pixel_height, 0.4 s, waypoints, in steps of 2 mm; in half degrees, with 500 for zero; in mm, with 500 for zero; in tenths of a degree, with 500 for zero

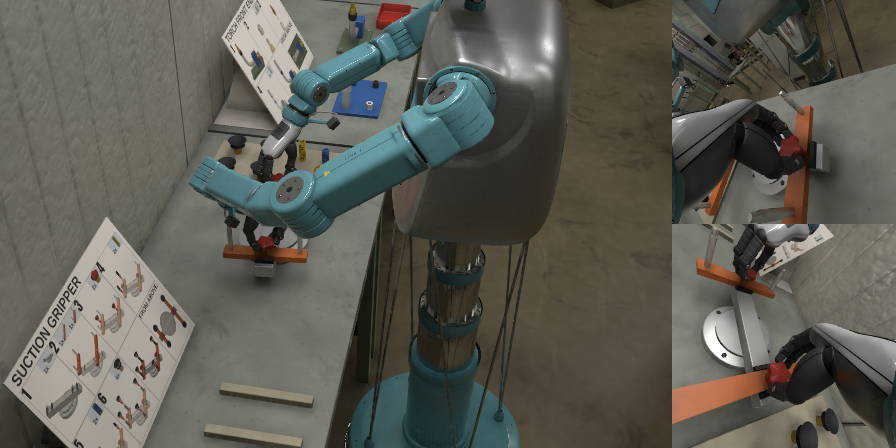R -119 1227 1687, 0 100 0, -79 0 -61, 31, tips 13 24 124, 25 69 125, 7 70 125. L -139 1227 1460, -1 100 1, -84 0 -54, 30, tips 20 -24 124, 24 -69 125, 5 -69 125. Base. Camera 2167, 1 63 78, 100 -1 0

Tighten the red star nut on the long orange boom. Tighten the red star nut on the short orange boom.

R278176471500501500504t500498500i500503500m500503500 L265239471499502500504t500503500i500497500m500498500 B500500500
